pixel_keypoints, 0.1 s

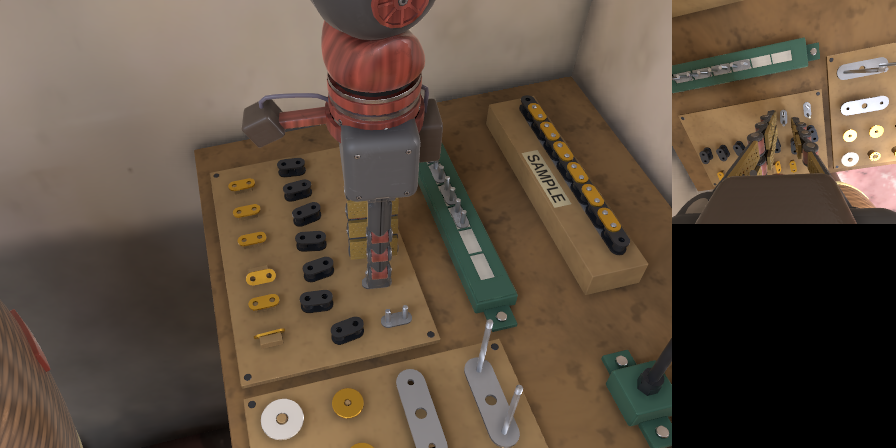R 36 28 591, 5 64 77, 9 76 -64, 23. Base. Camera 1281, -6 -64 -76

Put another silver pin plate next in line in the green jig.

R537409507535522506541578506
